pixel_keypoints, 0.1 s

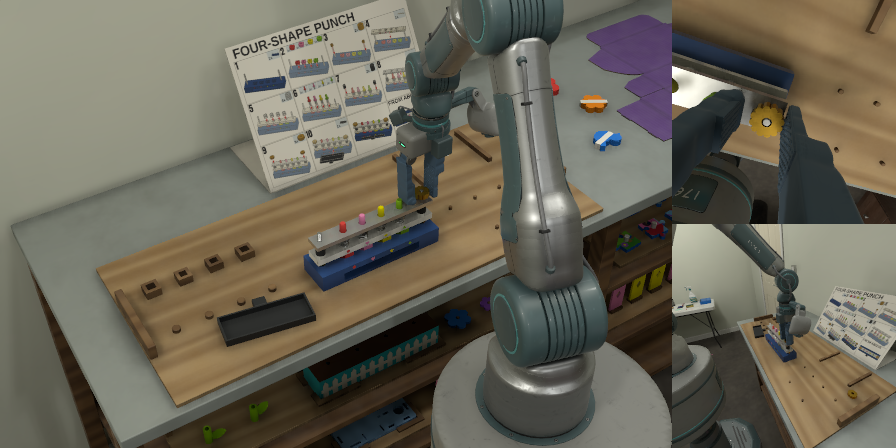R 169 -64 1713, 4 76 65, 84 -37 39, 37. Base. Camera 1174, -4 -76 -65

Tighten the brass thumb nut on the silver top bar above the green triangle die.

R590360501581453497597429504 B500500500
